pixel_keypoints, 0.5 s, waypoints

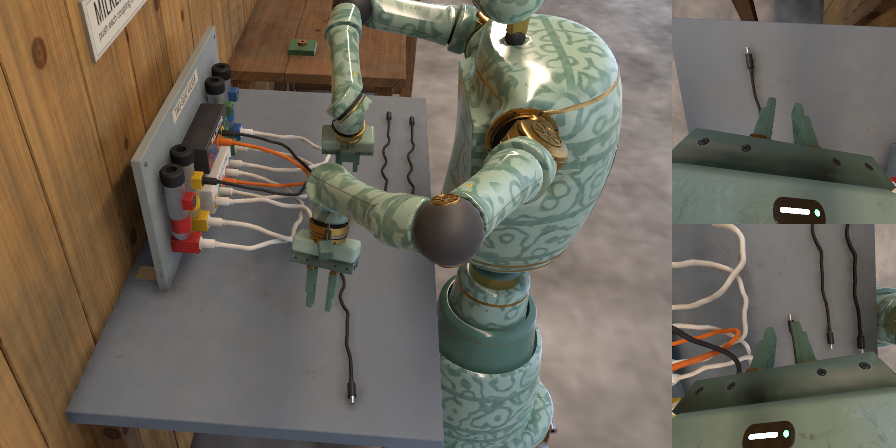R 26 -133 1485, 0 48 88, 100 3 -2, 24. L -28 137 1160, -12 94 33, -96 -20 22, 24. Base. Camera 983, 1 -77 -64

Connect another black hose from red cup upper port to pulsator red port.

R512420538503461536522463535 L515627496502718490527718500 B500500500
